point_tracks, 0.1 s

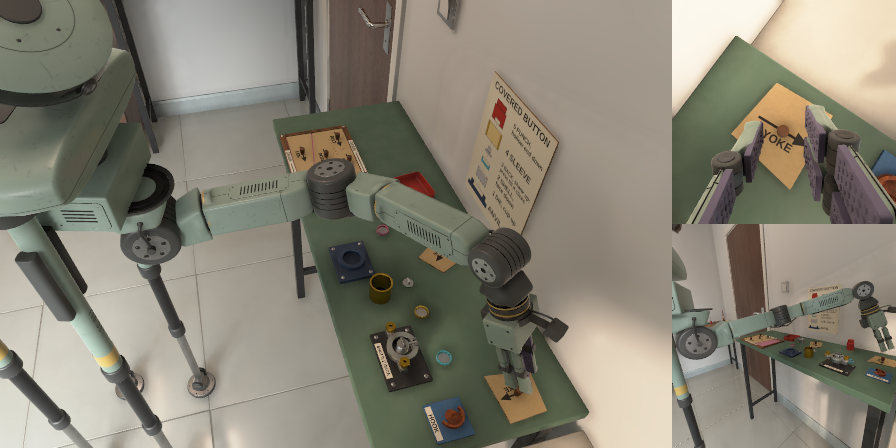R 319 251 875, 32 82 47, -65 55 -52, 32. Base. Camera 1740, 1 -68 -73
0: (511.4, 318.9, 0.819)
1: (529.7, 360.3, 0.889)
2: (515.6, 381.6, 0.862)
base: (0.000, 0.000, 0.000)

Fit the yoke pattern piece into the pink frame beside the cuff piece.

0: (513.6, 323.5, 0.822)
1: (532.4, 364.9, 0.891)
2: (518.2, 386.1, 0.864)
